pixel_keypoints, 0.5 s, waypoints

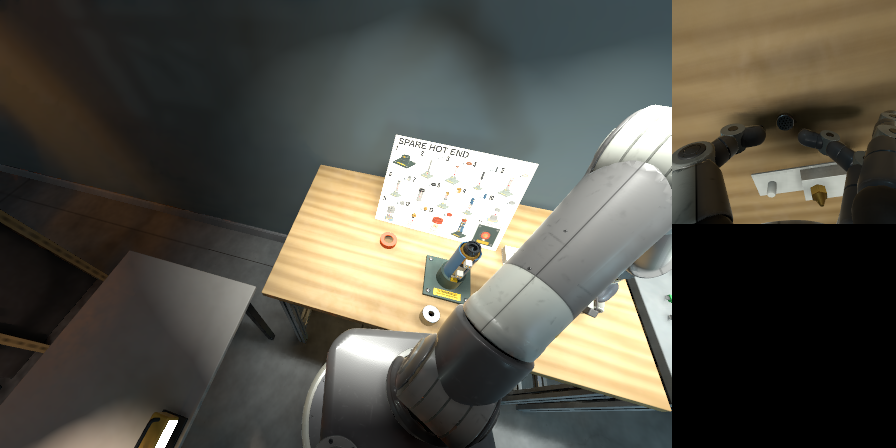R 636 220 790, 0 58 82, -86 -42 29, 39, tips 0 -35 159, 30 122 159, 0 27 160, -30 120 161. Base. Head 4 55. Camera 1606, 0 -58 -82

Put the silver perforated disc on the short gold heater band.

R745586503723617505705604502t500504499i500503498m500501500r500505496 B500500500
